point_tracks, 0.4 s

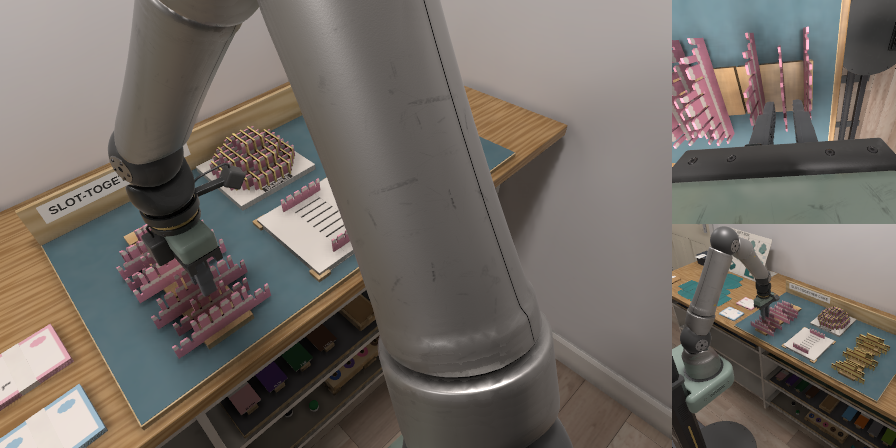R -192 81 666, 8 72 69, 66 48 -58, 20. Base. Camera 600, -8 -72 -69
0: (175.2, 218.6, 0.583)
1: (194.7, 271.9, 0.677)
2: (208.4, 287.3, 0.654)
base: (0.000, 0.000, 0.000)

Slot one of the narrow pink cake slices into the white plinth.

0: (178.1, 225.1, 0.591)
1: (197.0, 277.0, 0.685)
2: (210.5, 292.4, 0.662)
